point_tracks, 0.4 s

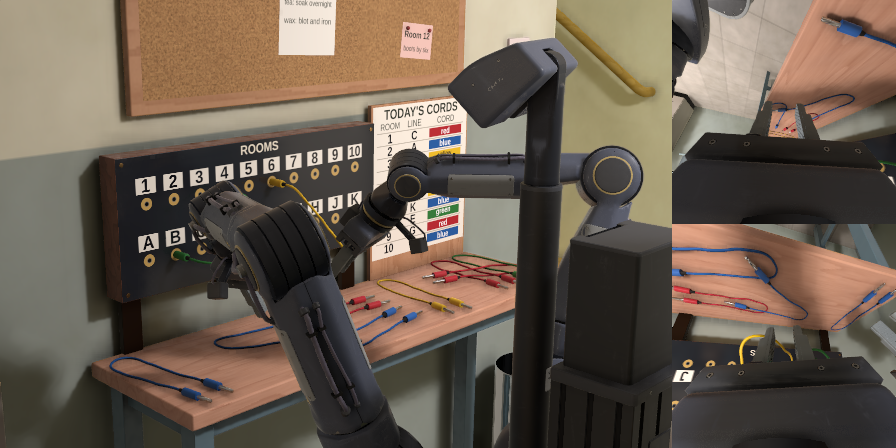R 3 75 1652, -51 69 51, -47 27 -84, 26. L -104 138 1528, 29 71 64, -88 -7 47, 33. Base. Camera 630, 0 -97 -24
0: (374.0, 218.4, 1.591)
1: (343.1, 262.5, 1.672)
2: (330.7, 270.6, 1.633)
10: (243.7, 257.9, 1.451)
11: (256.5, 307.3, 1.540)
12: (284.4, 310.9, 1.515)
base: (0.000, 0.000, 0.000)

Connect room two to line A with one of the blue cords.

0: (383.3, 226.1, 1.635)
1: (354.9, 277.0, 1.702)
2: (348.6, 286.0, 1.659)
10: (242.0, 273.6, 1.509)
11: (270.0, 309.5, 1.605)
12: (292.6, 315.6, 1.571)
